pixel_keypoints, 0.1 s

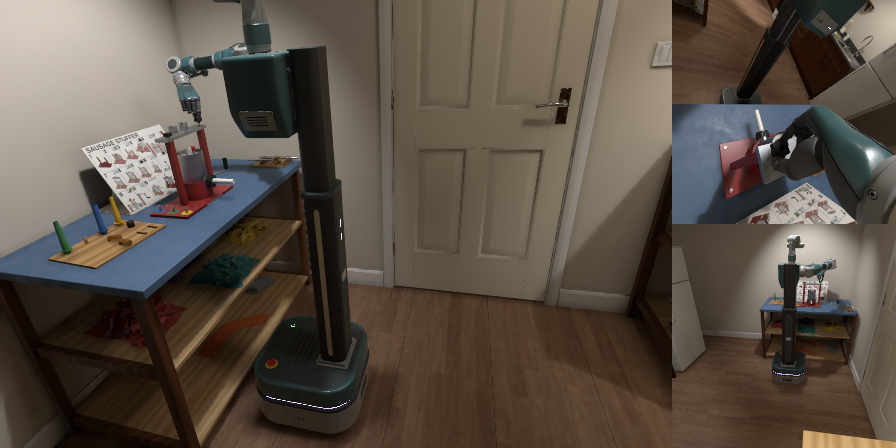R -569 -432 1649, 6 91 42, 52 33 -79, 12, tips 15 28 125, 15 66 125, 6 45 63, -11 43 56, -22 42 51. Base. Camera 1349, -7 -90 -43

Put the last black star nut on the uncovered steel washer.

R355297501361342498363344504t502519495i503483494m500500500r500500500l501499501 B500500500
